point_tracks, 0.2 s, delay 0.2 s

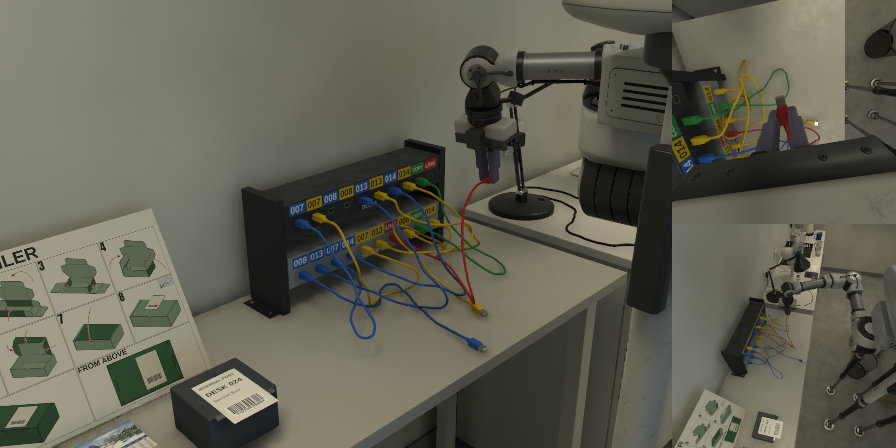R 303 -97 1421, 18 84 50, 72 24 -65, 13. Camera 1457, -3 -93 -38
0: (483.6, 118.5, 1.360)
1: (481.0, 172.6, 1.431)
2: (495.4, 175.8, 1.410)

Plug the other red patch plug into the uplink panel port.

0: (486.8, 111.7, 1.385)
1: (479.9, 165.5, 1.455)
2: (490.0, 166.0, 1.450)
